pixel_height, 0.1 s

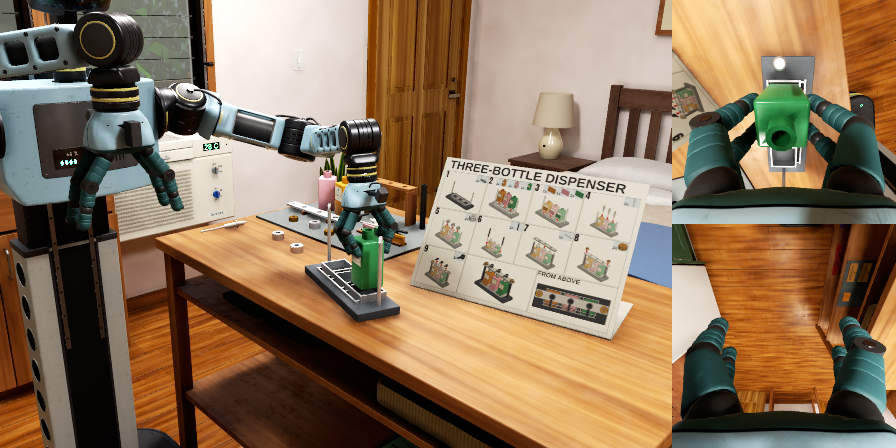R -285 240 811, 0 100 0, 74 0 67, 112, tips 19 -66 131, 19 66 131, -19 66 131, -19 -66 131. L 64 422 1159, 8 99 -14, -92 2 -40, 44, tips 19 28 130, 19 -32 131, -19 -31 131, -19 29 131. Base. Camera 548, 0 31 95, 100 -1 0

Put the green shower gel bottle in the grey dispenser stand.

R126207308 L365247125499500496485t500483496i500528492m500528492r500474492 B500500500
